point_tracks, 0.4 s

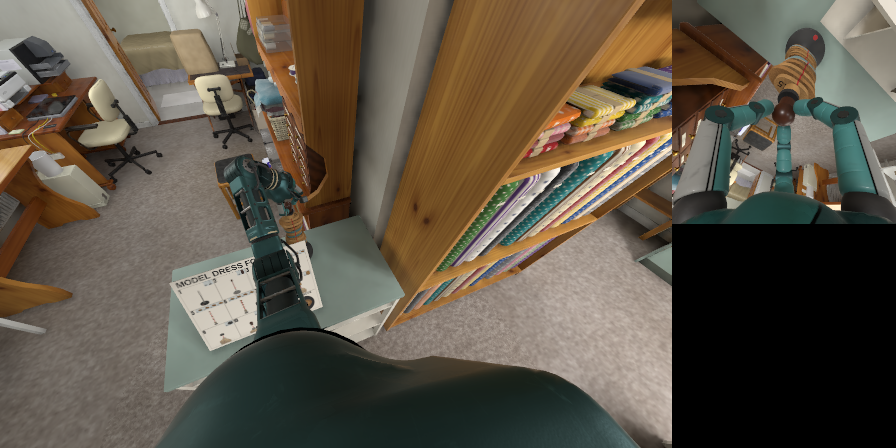R -171 -67 782, 0 39 92, -88 43 -18, 28, tips 0 -23 151, 19 11 151, -19 11 152. Base. Head -24 52. Camera 1682, 0 -61 -79
0: (277.9, 184.8, 0.671)
1: (292.4, 200.9, 0.786)
2: (279.7, 206.7, 0.777)
3: (0.000, -0.023, 0.151)
4: (0.019, 0.011, 0.151)
5: (-0.019, 0.011, 0.152)
base: (0.000, 0.000, 0.000)
head: (-0.421, 0.910)

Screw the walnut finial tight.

0: (286.4, 183.0, 0.677)
1: (289.2, 198.4, 0.793)
2: (284.0, 209.1, 0.771)
3: (0.000, -0.022, 0.151)
4: (0.018, 0.010, 0.151)
